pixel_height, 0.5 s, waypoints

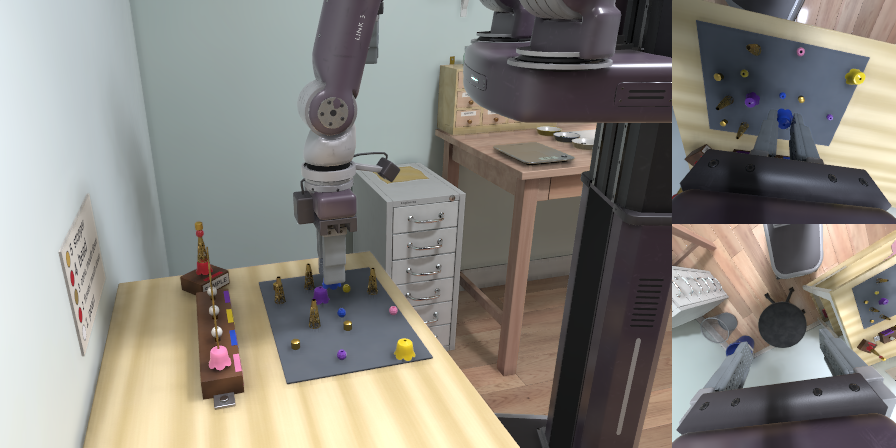R 64 100 1118, 0 100 0, -9 0 -100, 94. L -13 348 694, 0 100 0, 25 0 -97, 21. Base. Camera 431, -1 37 93, 100 2 0

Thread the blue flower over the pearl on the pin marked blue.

R369054330500500500500 L248253135500501500496 B500500500
